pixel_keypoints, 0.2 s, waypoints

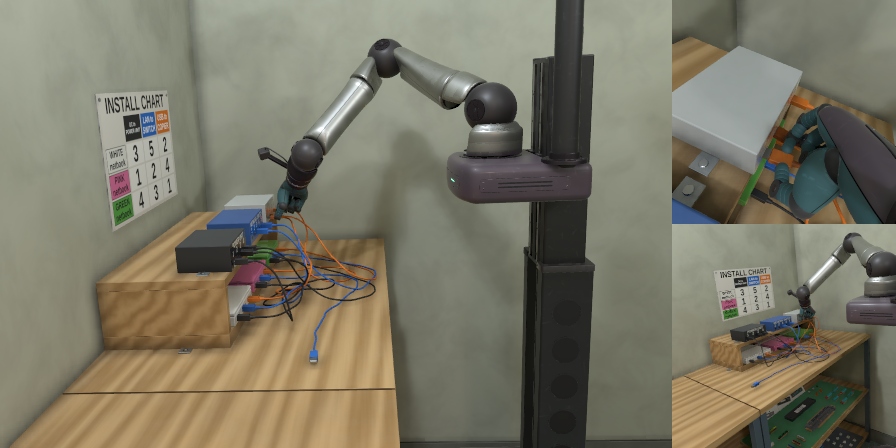R -158 -12 1652, -36 91 22, -1 -24 97, 4, tips 17 33 107, 19 59 108, 7 45 63, -10 43 55, -22 42 51. Base. Camera 496, -5 -97 -22

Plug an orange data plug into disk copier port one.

R454431496440494503440492498t503517491i503484490m500500500r500500500l500500500 B500500500
